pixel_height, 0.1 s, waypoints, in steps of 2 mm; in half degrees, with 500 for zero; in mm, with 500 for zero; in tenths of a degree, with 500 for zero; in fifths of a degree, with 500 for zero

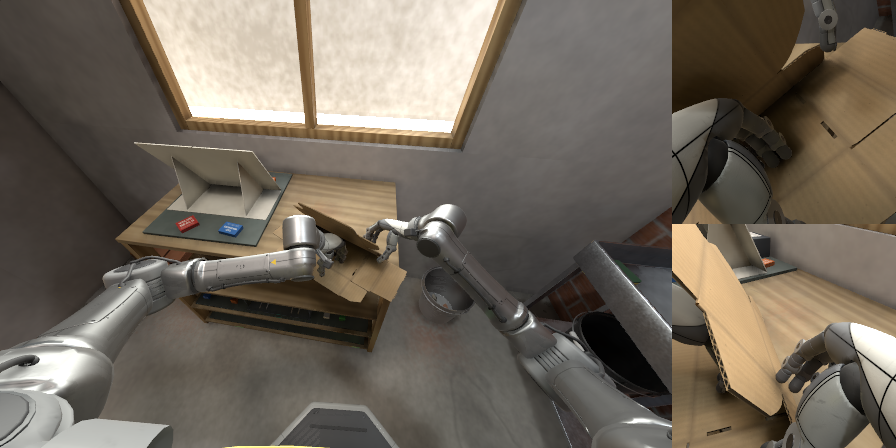R 117 547 435, -44 88 -18, -37 0 93, 59, tips 12 13 134, 26 89 135, 7 88 135, -11 89 131. L -14 593 409, -6 100 -7, -63 -9 -77, 63, tips 12 -11 134, 25 -90 136, 7 -90 135, -11 -92 131. Base. Head 3 45. Camera 1395, 0 71 71, 100 0 0

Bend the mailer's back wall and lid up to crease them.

R374246426492501506498t500500500i499496500m500499500r500500500 L331266398500500500504t500500500i500494499m501499501r500500500 B500500500 E498500
